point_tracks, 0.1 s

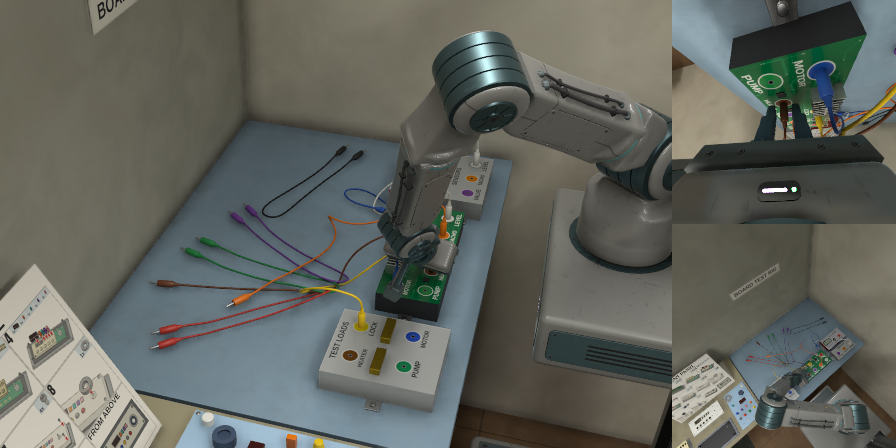R 164 70 1524, 26 28 92, -90 -27 34, 22. Base. Camera 1008, 1 -81 -58
0: (417.5, 245.6, 1.413)
1: (440.9, 267.0, 1.517)
2: (418.1, 260.0, 1.531)
base: (0.000, 0.000, 0.000)

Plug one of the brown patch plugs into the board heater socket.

0: (417.5, 245.2, 1.412)
1: (442.2, 267.2, 1.515)
2: (416.7, 259.3, 1.530)
